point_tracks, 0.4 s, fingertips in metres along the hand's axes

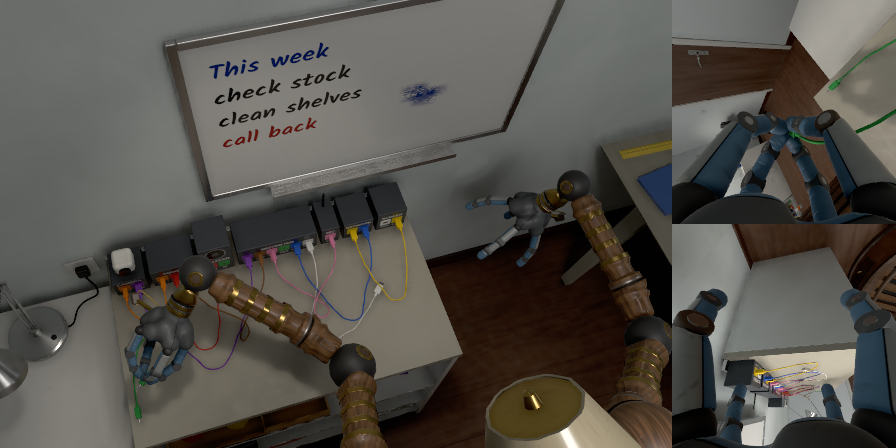R 462 28 1893, -53 45 71, -51 50 -70, 195, tips 0 -110 179, 109 0 179, 0 109 179, -109 0 179. L -446 351 1521, -48 85 20, -36 -40 84, 1, tips 0 16 176, 8 4 172, -2 -5 171, -17 -4 177. Base. Camera 1755, 4 -47 -88
0: (526.1, 213.7, 1.807)
1: (507.3, 214.4, 1.968)
2: (482.1, 252.9, 1.818)
3 thumb: (0.000, -0.110, 0.179)
4 index: (0.109, 0.000, 0.179)
5 middle: (0.000, 0.109, 0.179)
6 ring: (-0.109, 0.000, 0.179)
10: (165.2, 331.8, 1.498)
11: (142.2, 371.5, 1.531)
12: (143.3, 377.0, 1.512)
13 thumb: (0.000, 0.016, 0.176)
14 index: (0.008, 0.004, 0.172)
15 middle: (-0.002, -0.005, 0.171)
16 ring: (-0.017, -0.004, 0.177)
base: (0.000, 0.000, 0.000)

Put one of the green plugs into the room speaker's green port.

0: (526.1, 213.7, 1.807)
1: (507.4, 214.3, 1.968)
2: (482.1, 252.9, 1.818)
10: (172.6, 324.6, 1.439)
11: (139.0, 358.4, 1.471)
12: (138.1, 363.8, 1.453)
13 thumb: (0.000, 0.003, 0.168)
14 index: (-0.004, 0.000, 0.164)
15 middle: (0.000, 0.006, 0.163)
16 ring: (0.005, 0.005, 0.163)
